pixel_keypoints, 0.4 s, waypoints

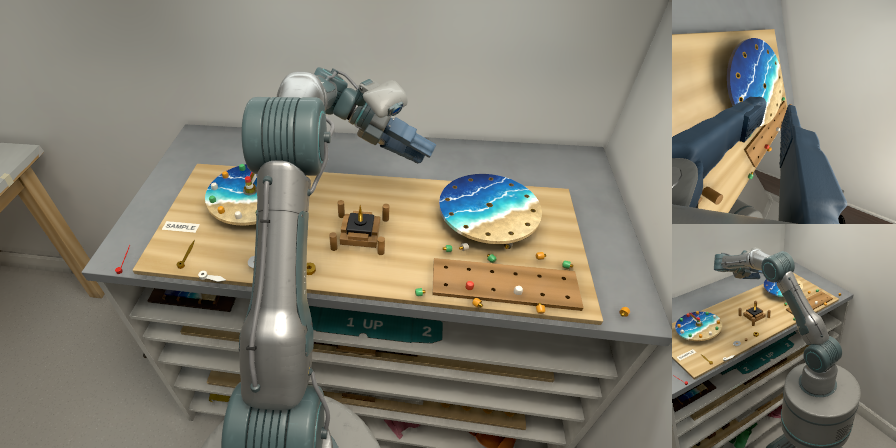R 193 -157 1000, 87 49 4, 19 -26 -95, 24. Base. Camera 789, -5 -71 -71

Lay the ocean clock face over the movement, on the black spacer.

R551418599595458577601439588
